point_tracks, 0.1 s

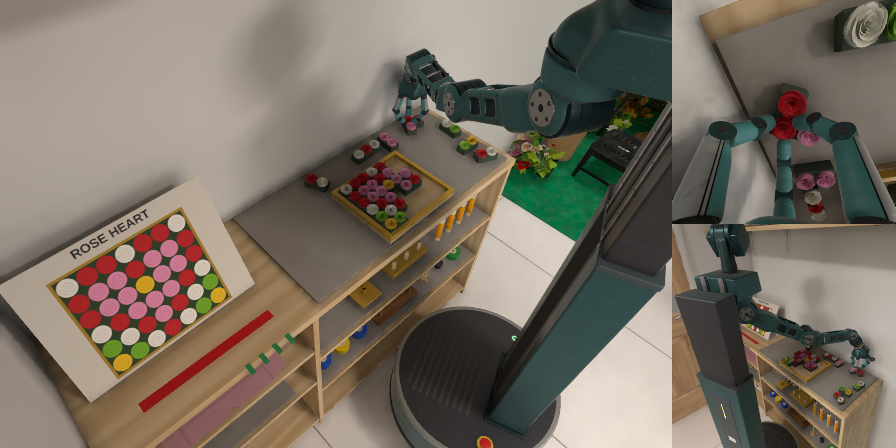R 235 -346 1519, 0 66 76, -5 75 -65, 25, tips 0 -21 152, 18 10 152, -18 11 152. Base. Camera 1731, 0 -65 -76
0: (412.2, 83.5, 1.429)
1: (407.3, 111.9, 1.534)
2: (408.0, 120.4, 1.504)
3: (0.000, -0.021, 0.152)
4: (0.018, 0.010, 0.152)
5: (-0.018, 0.011, 0.152)
base: (0.000, 0.000, 0.000)

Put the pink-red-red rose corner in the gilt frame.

0: (412.3, 82.5, 1.426)
1: (407.5, 112.4, 1.527)
2: (408.0, 118.1, 1.507)
3: (0.000, -0.004, 0.144)
4: (-0.001, 0.000, 0.141)
5: (0.000, 0.000, 0.142)
